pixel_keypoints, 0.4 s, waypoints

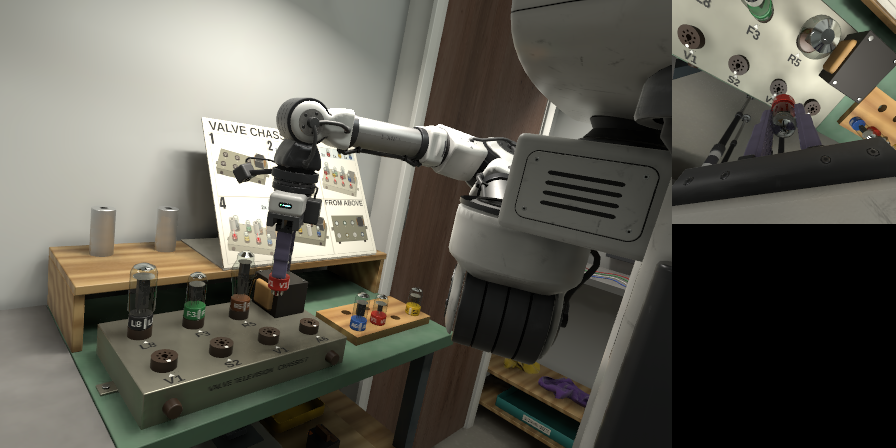R -84 66 668, -16 96 21, 6 -20 98, 28. Base. Camera 385, 16 -97 -20

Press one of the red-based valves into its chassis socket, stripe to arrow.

R380454346365586371376581333 B500500500
